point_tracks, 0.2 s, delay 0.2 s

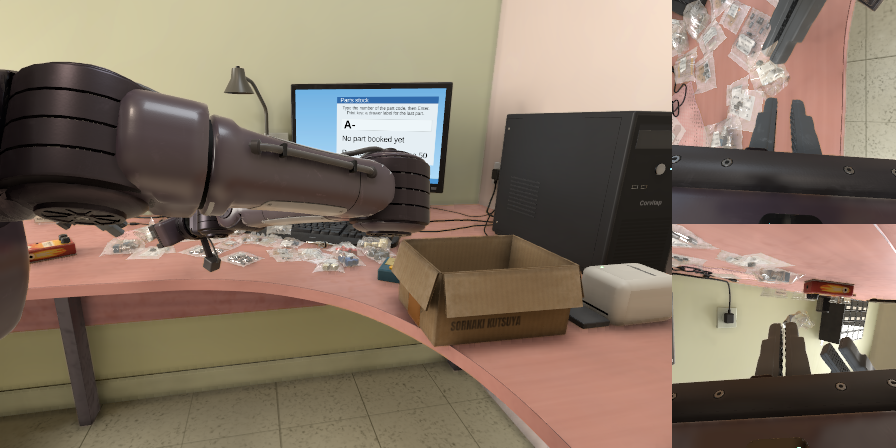R -379 17 800, -79 15 60, -51 38 -77, 3. L -445 6 761, 43 58 69, 12 72 -68, 13. Camera 321, 1 -96 -26
0: (189.1, 222.6, 0.728)
1: (162.7, 228.8, 0.809)
2: (153.3, 233.0, 0.791)
10: (61.7, 187.6, 0.678)
11: (114.4, 231.7, 0.750)
12: (118.9, 220.1, 0.772)

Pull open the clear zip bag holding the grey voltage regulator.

0: (189.1, 222.6, 0.728)
1: (163.2, 228.5, 0.810)
2: (152.6, 233.3, 0.790)
10: (65.0, 192.8, 0.675)
11: (116.6, 234.9, 0.754)
12: (123.6, 221.5, 0.772)
